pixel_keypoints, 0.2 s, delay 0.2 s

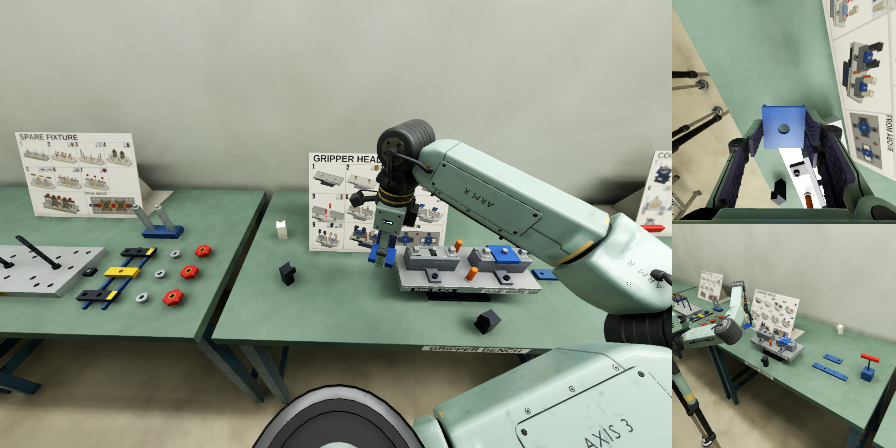R 109 62 514, -1 76 65, 36 -61 71, 50. Base. Head 1 41. Camera 538, 0 -76 -65

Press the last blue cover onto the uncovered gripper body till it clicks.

R602461513589538515584511507 B500500500
